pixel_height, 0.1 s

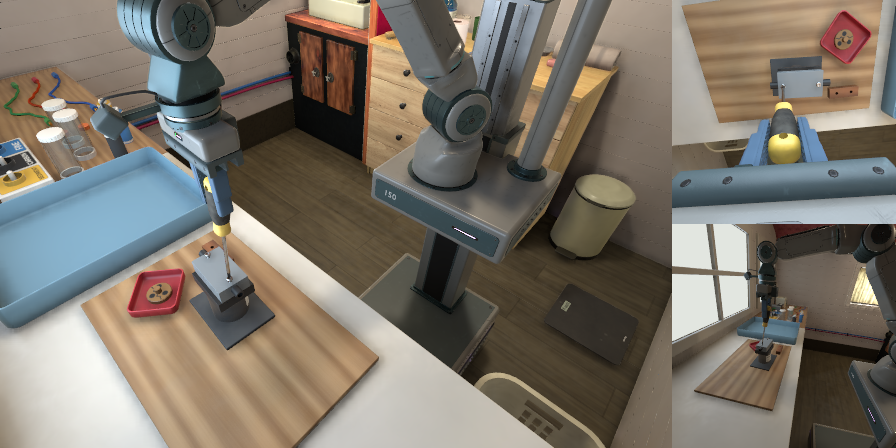R -166 324 408, 0 100 0, -70 0 72, 30. Camera 616, 0 67 74, 100 0 0

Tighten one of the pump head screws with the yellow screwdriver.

R209204290500500500499
